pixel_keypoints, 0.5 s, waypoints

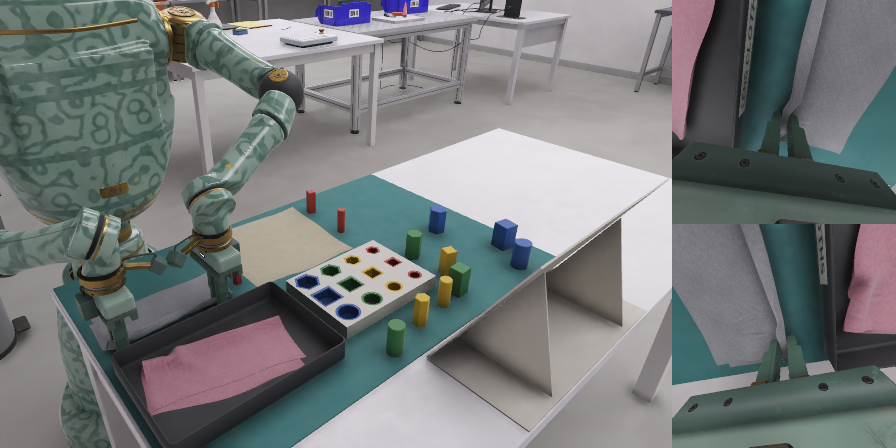R -369 199 861, -2 86 50, 66 39 -64, 11. L -224 140 970, -3 86 50, -67 -39 63, 11. Base. Camera 1367, 1 -87 -49

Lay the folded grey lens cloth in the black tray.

R271590499282668497288681501 L379530499381604497388613501 B500500500
